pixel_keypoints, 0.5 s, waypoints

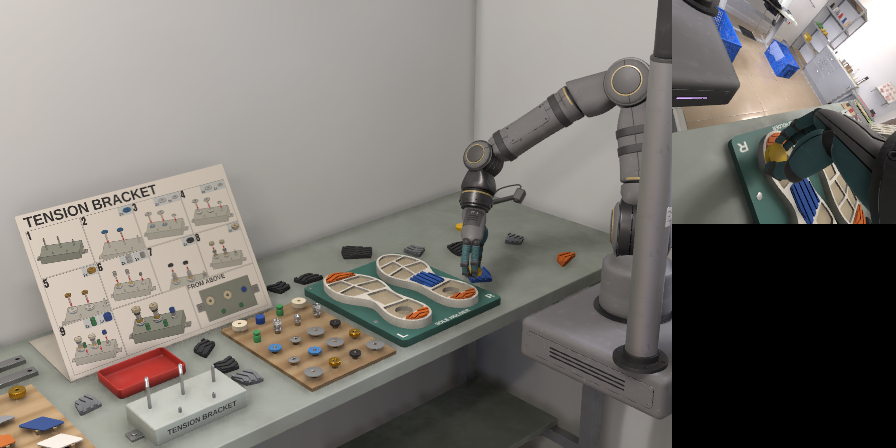R 269 86 1850, 4 93 36, -39 35 -85, 26, tips 12 18 105, 18 56 105, 4 57 106. Base. Camera 844, -4 -93 -37

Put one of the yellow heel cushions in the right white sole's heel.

R614493500617575495608583505t501511498i500493498m500495498
